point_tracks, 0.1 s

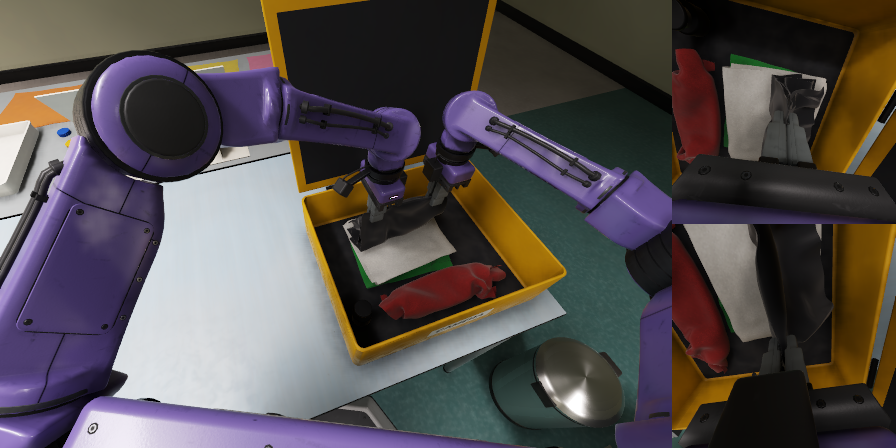R 223 -61 674, -1 59 81, -35 -76 55, 9. L 85 -22 643, -1 58 81, -35 -76 54, 5. Base. Head 6 54. Camera 646, 0 -58 -81
0: (450.6, 155.3, 0.577)
1: (437.0, 200.8, 0.666)
2: (430.3, 191.7, 0.682)
10: (381.7, 172.9, 0.546)
11: (371.8, 208.6, 0.650)
12: (376.6, 217.1, 0.637)
base: (0.000, 0.000, 0.000)
head: (0.100, 0.950)

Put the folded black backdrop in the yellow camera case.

0: (452.9, 169.7, 0.584)
1: (438.8, 212.4, 0.674)
2: (432.8, 204.1, 0.688)
10: (385.0, 187.9, 0.551)
11: (375.2, 221.8, 0.654)
12: (379.1, 228.8, 0.643)
